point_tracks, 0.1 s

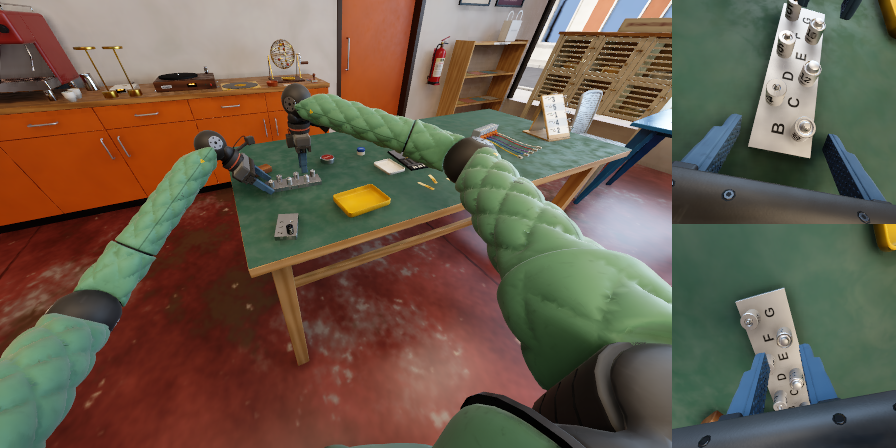R -115 -201 810, 0 76 65, 29 63 -73, 32. L -240 -142 822, 63 43 64, 32 61 -72, 84. Camera 1297, 0 -76 -65
0: (298.7, 130.6, 0.732)
1: (300.9, 162.3, 0.829)
2: (303.6, 168.9, 0.791)
10: (236.8, 162.7, 0.745)
11: (269.0, 190.4, 0.784)
12: (265.9, 176.1, 0.859)

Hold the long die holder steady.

0: (300.9, 131.9, 0.734)
1: (304.3, 163.2, 0.832)
2: (304.0, 170.1, 0.792)
10: (237.6, 163.4, 0.747)
11: (269.7, 190.9, 0.787)
12: (266.5, 176.6, 0.862)
